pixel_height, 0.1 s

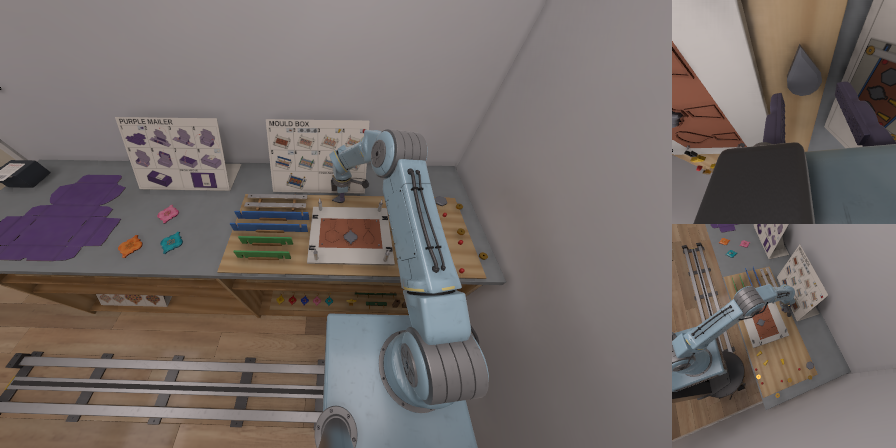R 24 693 650, 0 100 0, -14 0 99, 51. Base. Head 1 54. Camera 742, 0 80 59, 100 0 0

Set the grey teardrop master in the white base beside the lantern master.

R340199037 B500500500
